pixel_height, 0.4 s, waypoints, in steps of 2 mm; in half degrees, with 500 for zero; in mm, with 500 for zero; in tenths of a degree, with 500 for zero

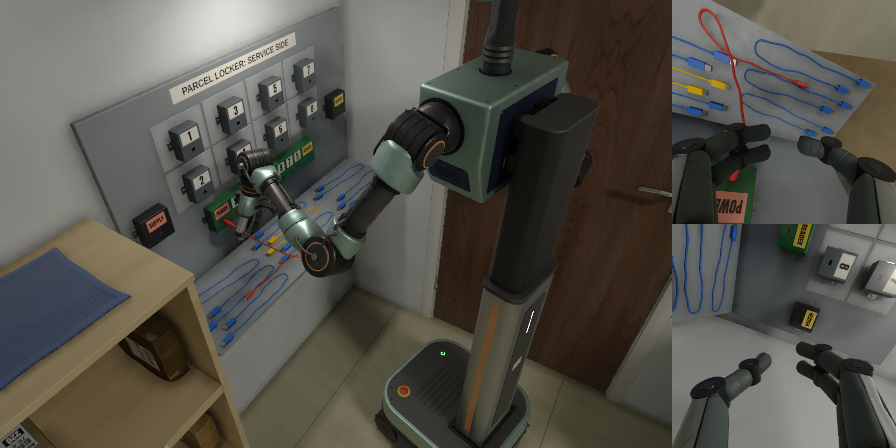R 203 757 1492, -76 19 62, -36 -92 -16, 26, tips 0 -22 145, 12 21 147, -12 21 147. L -296 842 1022, -25 97 -5, -25 -11 -96, 25, tips 0 22 129, 12 -21 130, -12 -20 130. Base. Camera 1849, -3 62 78, 100 5 0

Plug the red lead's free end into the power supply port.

R405122546500500500501t500500500i500500500m500500500 L243248494510448494499t500500500i500501500m500500500 B500500500
